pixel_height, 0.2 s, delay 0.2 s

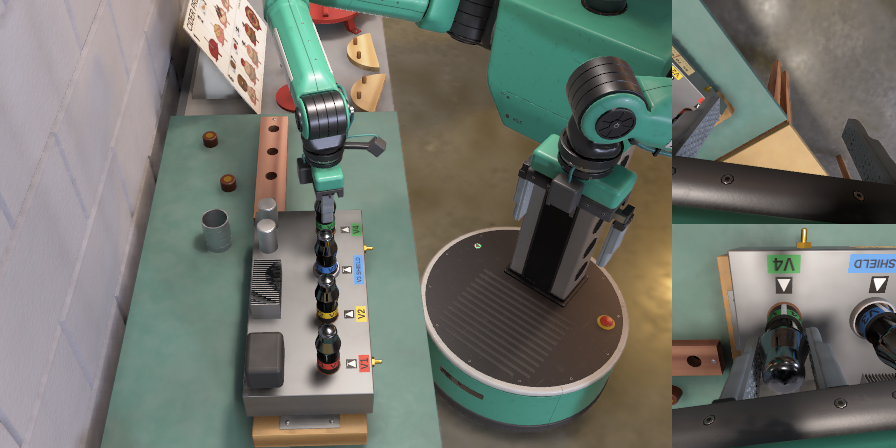R -26 923 903, 0 100 -1, 20 -1 -98, 38. L 284 672 611, 0 100 0, 75 0 -67, 110. Base. Camera 1094, 0 73 68, 100 1 0

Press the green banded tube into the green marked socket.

R324212155500500500490 L561231422500500500500 B500500500
